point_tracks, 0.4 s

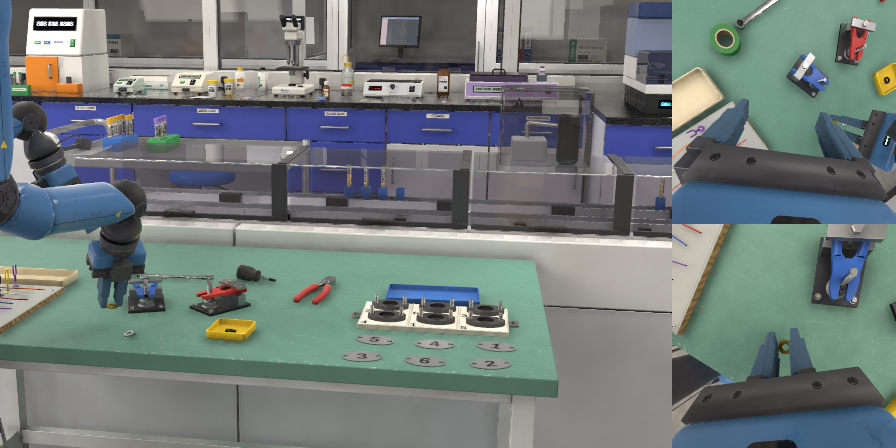R -422 139 1709, -25 80 55, 87 -7 50, 19. L -507 -2 1809, 35 86 37, 62 8 -78, 94. Camera 572, 1 -97 -22
0: (116.9, 246.7, 1.643)
1: (99.2, 298.3, 1.699)
2: (119.6, 296.0, 1.718)
10: (51.1, 168.3, 1.765)
11: (91.0, 224.2, 1.764)
12: (67.9, 219.6, 1.853)

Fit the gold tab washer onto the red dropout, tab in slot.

0: (141.2, 230.9, 1.669)
1: (121.8, 285.7, 1.713)
2: (135.8, 282.7, 1.735)
10: (51.3, 168.3, 1.765)
11: (91.2, 224.3, 1.765)
12: (68.1, 219.6, 1.854)
